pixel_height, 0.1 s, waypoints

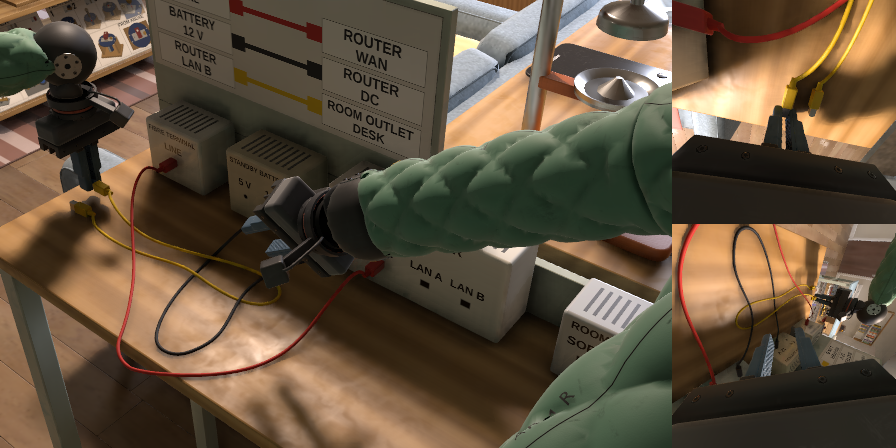R -77 582 760, -57 58 59, -66 -74 10, 31. L -369 691 1041, 0 100 1, -60 1 -80, 7. Base. Camera 721, 1 60 80, 100 -1 0

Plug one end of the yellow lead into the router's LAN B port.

R262235138 L086162061499499501493 B500500500
